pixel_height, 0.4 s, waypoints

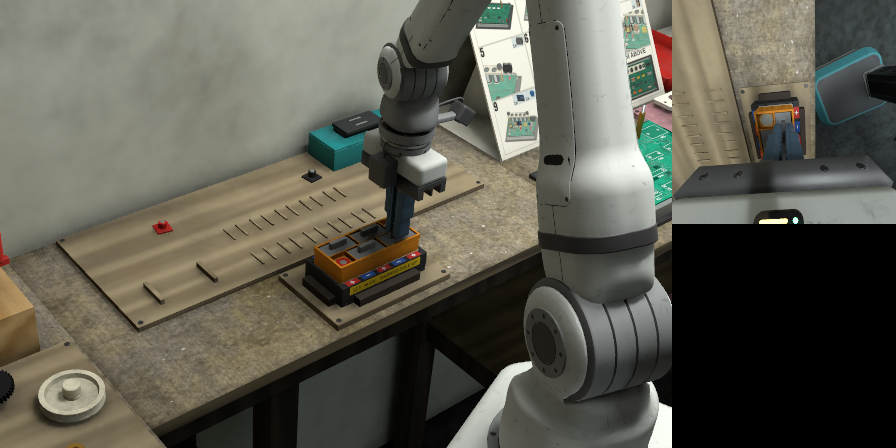R 119 775 1142, 0 100 -1, 61 -1 -79, 5. Camera 848, 3 56 83, 100 -5 0

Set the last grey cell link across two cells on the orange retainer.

R397226070501500501515
